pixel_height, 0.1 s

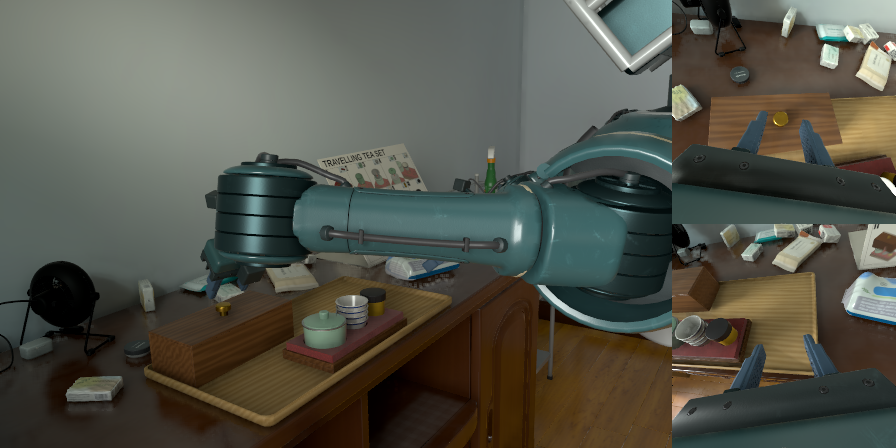R 178 336 1113, -70 64 31, 40 0 92, 54. L -191 307 920, -40 72 57, 81 -1 59, 46. Base. Camera 438, -1 22 97, 100 4 0

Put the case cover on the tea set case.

L224290123499500501500
